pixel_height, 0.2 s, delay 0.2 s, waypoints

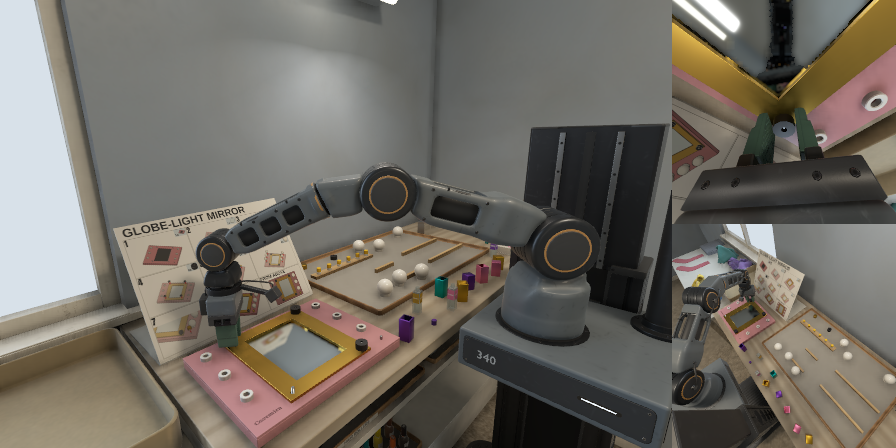R -233 404 652, 0 100 -1, 12 -1 -99, 28. Base. Camera 450, -1 25 97, 100 3 0

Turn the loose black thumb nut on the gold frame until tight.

R229335047500444501505 B500500500
